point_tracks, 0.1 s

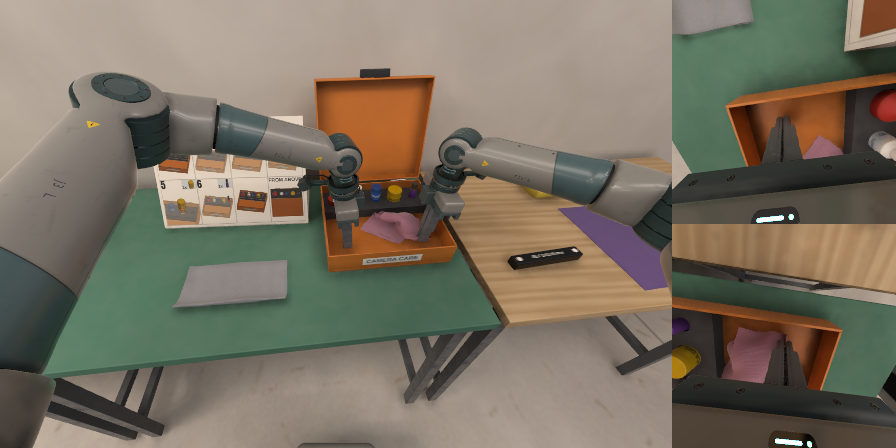R 236 32 729, -8 72 69, 10 69 -71, 3. L 30 48 714, 8 71 70, -10 -69 71, 1. Base. Head 0 44. Camera 559, 0 -72 -69
0: (436.9, 200.3, 0.647)
1: (420.5, 231.8, 0.737)
2: (423.3, 237.8, 0.721)
10: (343.9, 207.1, 0.630)
11: (345.8, 238.1, 0.721)
12: (346.9, 244.0, 0.706)
base: (0.000, 0.000, 0.000)
head: (-0.001, 0.760)

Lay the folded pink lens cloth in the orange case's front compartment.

0: (437.2, 202.5, 0.646)
1: (420.7, 233.6, 0.737)
2: (423.8, 240.3, 0.719)
10: (344.0, 208.9, 0.630)
11: (345.9, 239.2, 0.722)
12: (347.2, 246.4, 0.704)
head: (-0.003, 0.758)
